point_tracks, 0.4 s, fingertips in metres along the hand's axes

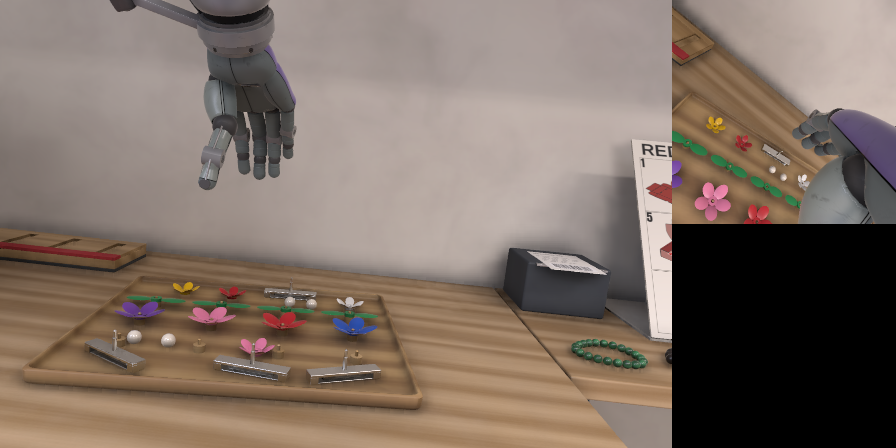R -105 -47 533, -9 98 16, 11 -15 98, 93, tips 15 -22 116, 21 115 111, 4 117 116, -13 118 112, -28 113 90. Base. Camera 225, 9 -98 -16
0: (237.7, 52.9, 0.514)
1: (211.9, 179.7, 0.478)
2: (246.0, 172.9, 0.589)
3 thumb: (0.015, -0.022, 0.116)
4 index: (0.021, 0.115, 0.111)
5 middle: (0.004, 0.117, 0.116)
6 ring: (-0.013, 0.118, 0.112)
7 little: (-0.028, 0.113, 0.090)
base: (0.000, 0.000, 0.000)

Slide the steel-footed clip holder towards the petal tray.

0: (167.3, 56.1, 0.556)
1: (139.4, 172.9, 0.519)
2: (182.1, 167.6, 0.631)
7 little: (-0.028, 0.112, 0.090)
